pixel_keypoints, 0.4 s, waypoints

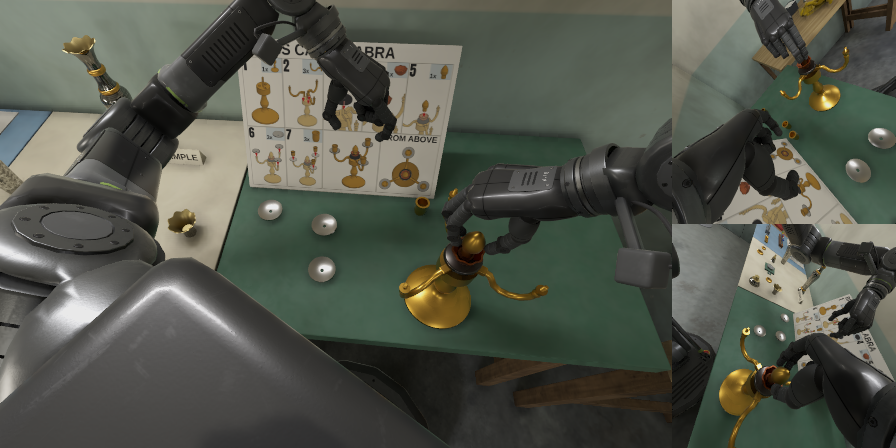R 186 22 441, 2 52 85, -88 -39 26, 28, tips 15 26 124, 24 69 126, 7 68 125, -10 40 65, -21 39 58. L 36 -152 548, 2 53 85, -92 -33 23, 40, tips 15 -9 116, 15 -84 117, 6 -44 74, -10 -40 66, -21 -39 59. Base. Head 35 57. Camera 610, -2 -52 -85

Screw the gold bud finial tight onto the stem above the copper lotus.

R678439501651515524623530479t499500500i500499500m500500501r500500501l500500500 L524261500503354501540370499t500500500i500500500m500500500r500500499l500499499 B500500500
